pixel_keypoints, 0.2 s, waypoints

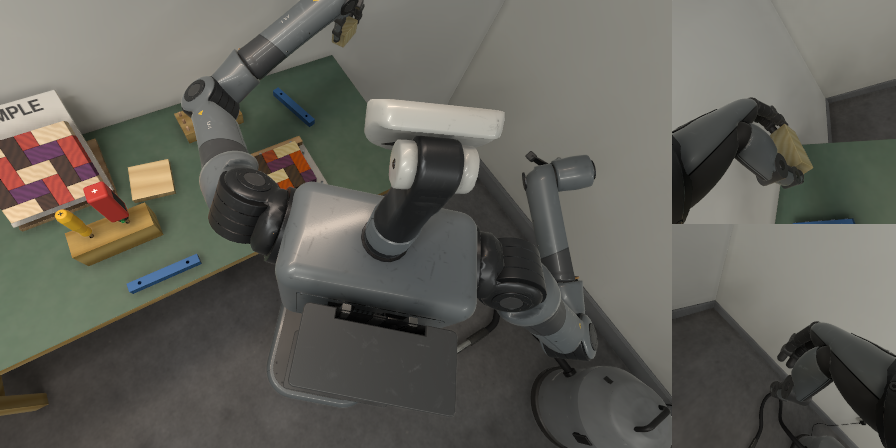R 575 -114 974, -8 38 92, 74 -60 31, 33, tips 17 22 123, 26 72 124, 6 71 125, -13 40 67. L 24 -510 888, -8 36 93, -51 78 -35, 68, tips 17 -5 124, 27 -89 125, 6 -89 124, -14 -43 56. Base. Camera 905, 10 -40 -91

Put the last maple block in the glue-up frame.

R730404499695446500705431500t500500500i500500500m500500500r500500500 L514139498501216501516192495t500487500i500505500m500508499r500500500 B494500551
